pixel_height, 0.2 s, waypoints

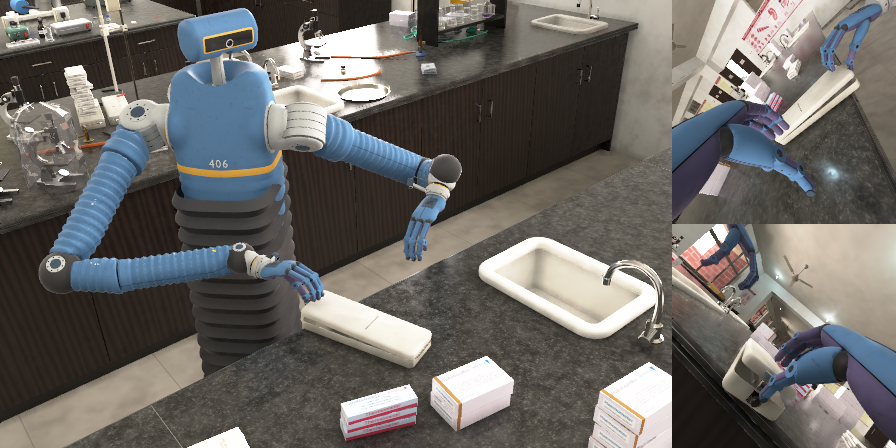R -117 1062 1489, 62 67 -41, 56 -74 -37, 48, tips 15 11 144, 23 74 142, 6 74 142, -10 75 137. L 174 980 1578, -13 97 -22, 47 26 85, 86, tips 15 9 141, 23 -92 142, 6 -92 142, -11 -93 137. Camera 1125, -2 49 87, 100 5 0

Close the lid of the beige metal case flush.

R311297065510500515502t500498500i500500500 L417250144500500500501t500500500i500500500m500500500r500500500
